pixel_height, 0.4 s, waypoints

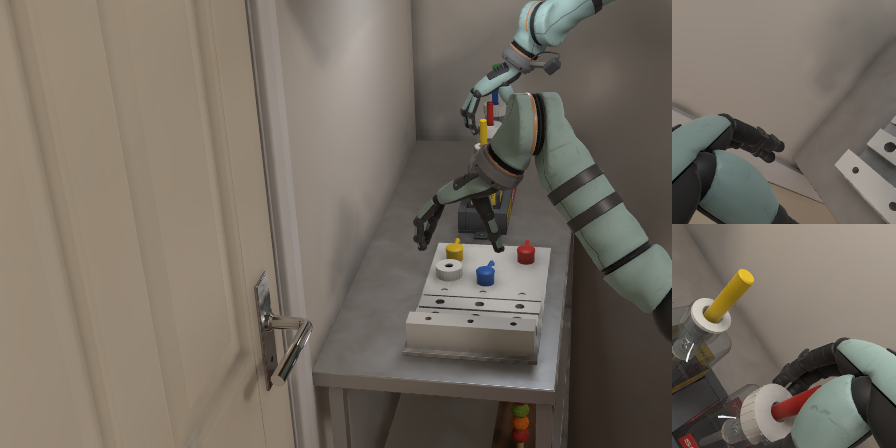R 230 679 1749, 1 100 1, -100 1 -2, 48, tips 13 9 105, 20 69 105, 6 69 106. L 120 638 1225, 0 100 -1, 95 0 -31, 81, tips 13 10 103, 18 -89 104, 3 -89 105. Base. Camera 828, -3 44 90, 100 7 0

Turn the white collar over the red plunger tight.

R489125149499424501501t500500500i500500500m500500500 L460242190500500500500 B500500500
